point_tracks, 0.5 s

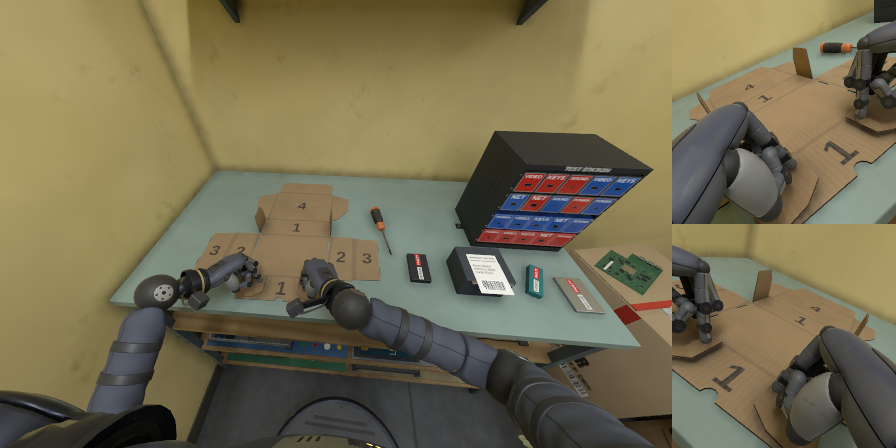R -90 159 610, -44 47 76, -19 -88 43, 0, tips 21 44 81, 17 48 125, 6 44 74, -10 40 66, -22 39 59. L -214 151 617, 47 52 71, -35 85 -39, 0, tips 21 -44 81, 17 -46 124, 6 -43 74, -10 -40 66, -22 -39 59. Base. Head 7 46. Camera 571, 0 -70 -72
0: (319.0, 267.2, 0.518)
1: (302.4, 285.0, 0.606)
2: (301.4, 277.7, 0.614)
3: (0.021, 0.044, 0.081)
4: (0.017, 0.048, 0.125)
5: (0.006, 0.044, 0.074)
6: (-0.010, 0.040, 0.066)
7: (-0.022, 0.039, 0.059)
10: (221.1, 260.4, 0.532)
11: (255.6, 281.4, 0.613)
12: (259.1, 274.5, 0.621)
13: (0.021, -0.044, 0.081)
14: (0.017, -0.046, 0.124)
15: (0.006, -0.043, 0.074)
16: (-0.010, -0.040, 0.066)
17: (-0.022, -0.039, 0.059)
base: (0.000, 0.000, 0.000)
head: (0.120, 0.800)

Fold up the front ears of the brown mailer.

0: (328.8, 242.3, 0.488)
1: (312.7, 265.4, 0.578)
2: (311.5, 258.1, 0.587)
3: (0.022, 0.045, 0.080)
4: (0.017, 0.047, 0.125)
6: (-0.010, 0.040, 0.067)
10: (206.3, 234.1, 0.504)
11: (242.2, 260.3, 0.588)
12: (246.2, 253.5, 0.597)
14: (0.017, -0.048, 0.125)
15: (0.006, -0.043, 0.075)
17: (-0.022, -0.039, 0.060)
